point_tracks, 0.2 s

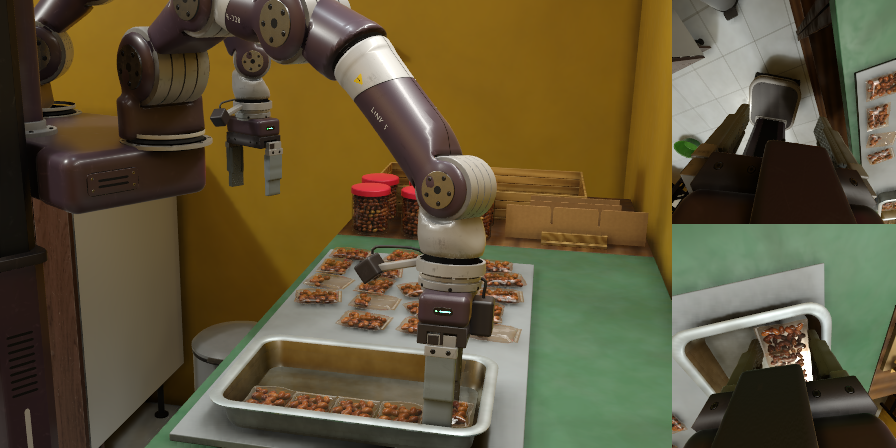R 110 185 873, -5 99 14, -24 12 -96, 65. L -150 -73 1539, -1 97 26, 70 19 -68, 94. Base. Camera 1248, 1 -97 -26
0: (448.3, 288.1, 0.856)
1: (445.4, 388.6, 0.914)
2: (435.9, 415.4, 0.832)
10: (251.9, 117.3, 1.508)
11: (273.4, 187.9, 1.500)
12: (233.7, 178.0, 1.578)
base: (0.000, 0.000, 0.000)

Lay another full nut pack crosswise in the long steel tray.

0: (445.9, 295.3, 0.860)
1: (443.7, 394.2, 0.921)
2: (432.9, 424.0, 0.830)
10: (251.8, 117.4, 1.508)
11: (273.4, 187.9, 1.500)
12: (233.7, 178.1, 1.578)
